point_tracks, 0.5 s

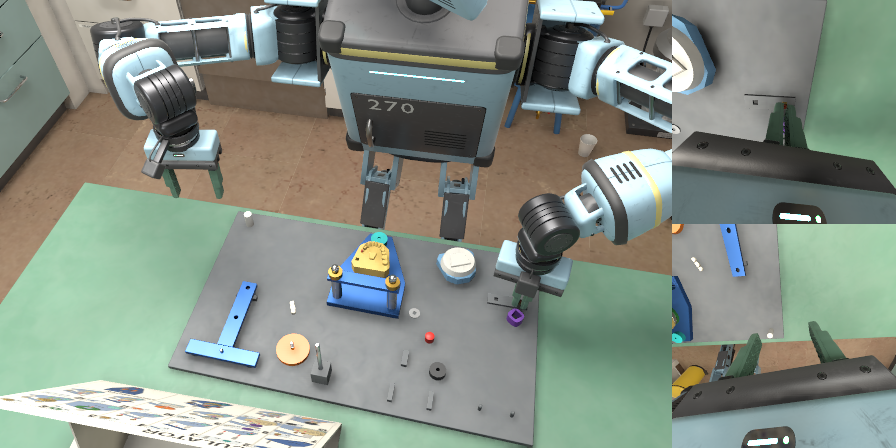R -243 -60 1049, 5 64 77, -100 -2 8, 67. L 325 133 1051, 4 64 77, 92 28 -29, 4. Base. Camera 1843, -5 -64 -77
0: (179.2, 137.7, 0.957)
1: (220.5, 189.3, 1.046)
2: (172.2, 188.5, 1.053)
10: (534.6, 258.5, 0.958)
11: (526.8, 301.1, 1.047)
12: (513.1, 296.7, 1.054)
base: (0.000, 0.000, 0.000)

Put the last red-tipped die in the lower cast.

0: (179.1, 137.7, 0.957)
1: (220.4, 189.3, 1.046)
2: (172.0, 188.5, 1.053)
10: (532.3, 253.7, 0.950)
11: (525.2, 297.1, 1.039)
12: (510.3, 292.4, 1.047)
